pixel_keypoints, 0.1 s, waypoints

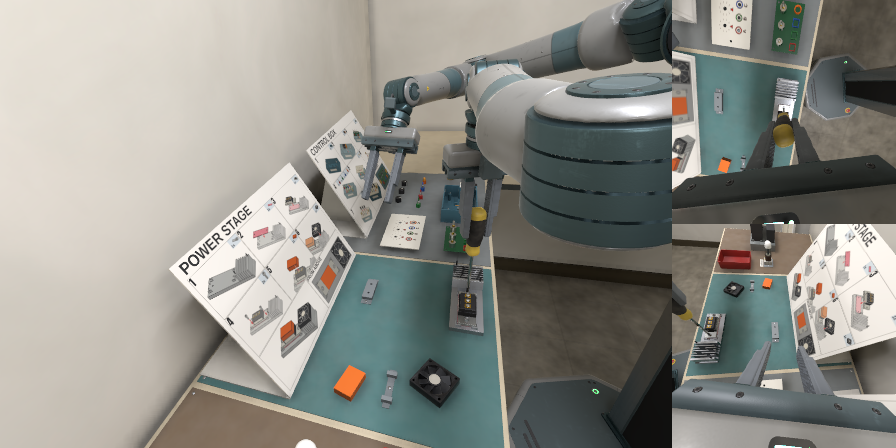R 98 -66 818, -24 97 -7, -87 -18 47, 48. L 266 10 654, 10 85 51, 99 -7 -8, 29. Camera 556, -10 -85 -51

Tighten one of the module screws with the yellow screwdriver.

R551386502553460501527454501 L645422503648512492627506514
